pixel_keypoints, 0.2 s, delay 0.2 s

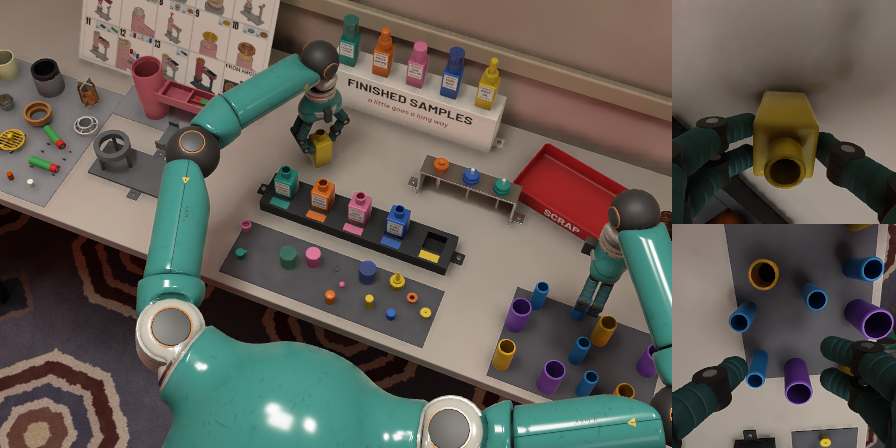R 437 113 1539, -3 55 83, -40 76 -52, 47, tips 0 -33 145, 12 31 147, -12 31 147. L -32 -172 1853, -1 55 84, 90 -36 25, 33, tips 0 25 145, 12 -24 146, -12 -24 147. Base. Camera 1520, 2 -55 -84

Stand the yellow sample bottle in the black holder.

R772542500759573501747623499t500500500i500501500m500501500 L482316500491369499475378501t500484494i500513496m500513496 B500492501
